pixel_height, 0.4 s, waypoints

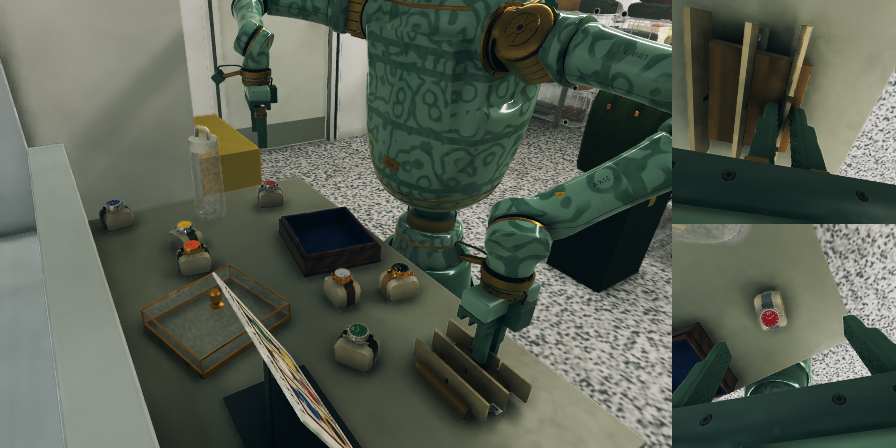R -173 363 1072, 0 100 1, -27 -1 96, 110. L 242 500 513, -1 100 0, 85 1 53, 14. Base. Camera 539, 2 49 87, 100 -3 0

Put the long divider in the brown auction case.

R258133176 L485349039500500500486 B500500500
